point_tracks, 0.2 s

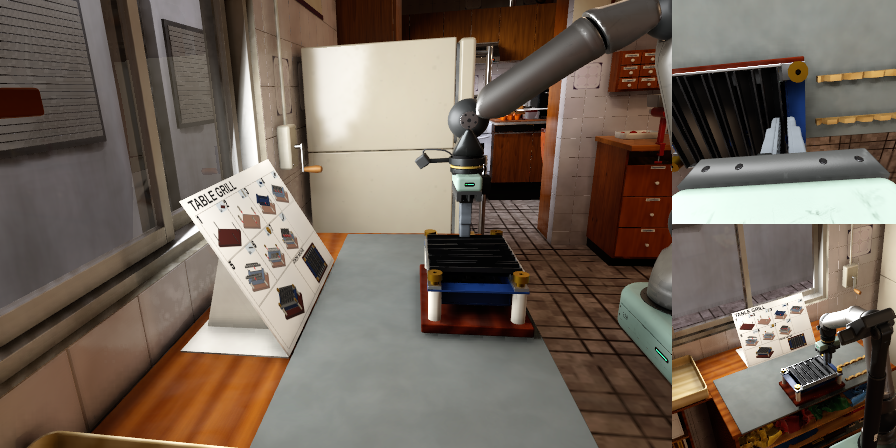R 266 12 907, 5 96 28, 17 -29 94, 9. Base. Camera 410, -5 -96 -29
0: (465.6, 171.3, 0.873)
1: (464.4, 231.0, 0.893)
2: (462.8, 226.7, 0.921)
base: (0.000, 0.000, 0.000)

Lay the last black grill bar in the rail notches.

0: (465.3, 165.8, 0.870)
1: (464.1, 225.9, 0.889)
2: (462.6, 221.7, 0.917)
